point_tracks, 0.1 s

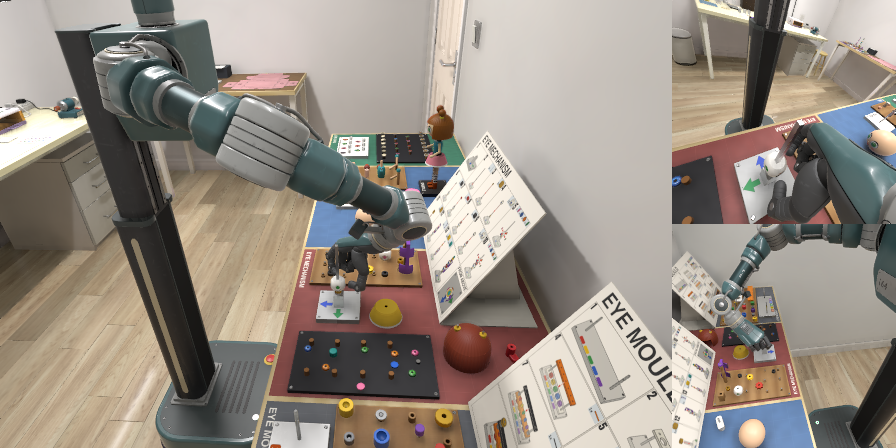R 15 125 875, -21 92 33, -61 -39 69, 22, tips 17 21 106, 17 73 108, 7 43 70, -10 41 60, -22 40 54. Base. Camera 615, -4 -85 -52
0: (354.8, 230.3, 0.835)
1: (348.3, 287.4, 0.860)
2: (335.9, 277.7, 0.889)
3: (0.017, 0.021, 0.106)
4: (0.017, 0.073, 0.108)
5: (0.007, 0.043, 0.070)
6: (-0.010, 0.041, 0.060)
7: (-0.022, 0.040, 0.054)
base: (0.000, 0.000, 0.000)

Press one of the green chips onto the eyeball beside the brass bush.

0: (366.8, 229.6, 0.831)
1: (360.2, 285.7, 0.863)
2: (346.3, 275.9, 0.889)
3: (0.016, 0.021, 0.106)
5: (0.007, 0.044, 0.073)
6: (-0.010, 0.041, 0.064)
7: (-0.022, 0.040, 0.056)
